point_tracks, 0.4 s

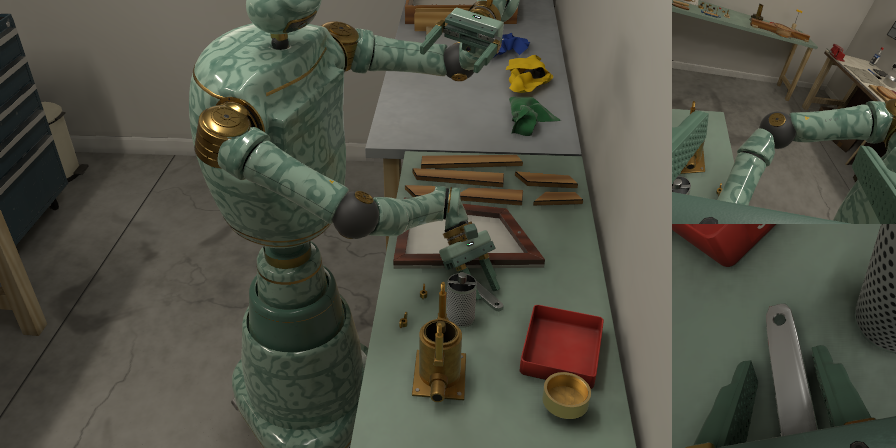R 329 146 1616, 40 91 -6, -86 35 -36, 43. L 231 -336 1465, -56 68 -48, -83 -40 40, 110. Base. Camera 1104, -7 -81 -59
0: (461.6, 239.2, 1.623)
1: (495.1, 283.5, 1.627)
2: (472.7, 294.5, 1.604)
10: (478.0, 22.3, 1.522)
11: (421.9, 45.6, 1.491)
12: (479.7, 65.3, 1.439)
base: (0.000, 0.000, 0.000)

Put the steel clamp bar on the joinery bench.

0: (460.1, 221.7, 1.585)
1: (495.3, 265.9, 1.593)
2: (473.1, 277.9, 1.568)
10: (478.1, 22.4, 1.522)
11: (421.9, 45.7, 1.490)
12: (479.8, 65.4, 1.439)
base: (0.000, 0.000, -0.001)
